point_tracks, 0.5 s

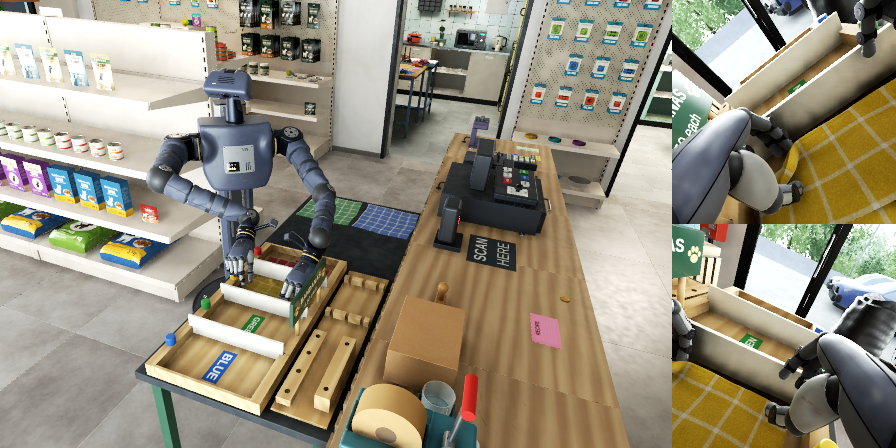R -292 183 1396, 13 99 8, -29 11 -95, 19, tips 15 23 125, 15 70 126, 6 44 74, -10 40 66, -21 39 59. L -148 245 1382, -21 92 33, 38 -23 90, 38, tips 15 -21 124, 24 -73 125, 6 -73 126, -10 -40 66, -22 -39 59. Base. Camera 929, 5 -87 -49
0: (239.8, 242.9, 1.387)
1: (248.3, 277.8, 1.414)
2: (242.4, 280.6, 1.377)
3: (0.015, 0.023, 0.125)
4: (0.015, 0.070, 0.126)
5: (0.006, 0.044, 0.074)
6: (-0.010, 0.040, 0.066)
7: (-0.021, 0.039, 0.059)
10: (295.7, 265.9, 1.343)
11: (293.3, 295.6, 1.408)
12: (284.8, 302.6, 1.356)
13: (0.015, -0.021, 0.124)
14: (0.024, -0.073, 0.125)
15: (0.006, -0.073, 0.126)
16: (-0.010, -0.040, 0.066)
17: (-0.022, -0.039, 0.059)
base: (0.000, 0.000, 0.000)

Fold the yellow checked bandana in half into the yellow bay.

0: (239.8, 242.8, 1.387)
1: (248.3, 277.7, 1.414)
2: (242.4, 280.5, 1.377)
3: (0.016, 0.023, 0.124)
7: (-0.020, 0.040, 0.059)
10: (295.8, 266.4, 1.344)
11: (292.7, 296.7, 1.404)
12: (285.7, 302.5, 1.361)
13: (0.015, -0.026, 0.124)
14: (0.024, -0.068, 0.125)
15: (0.006, -0.068, 0.126)
17: (-0.021, -0.039, 0.059)
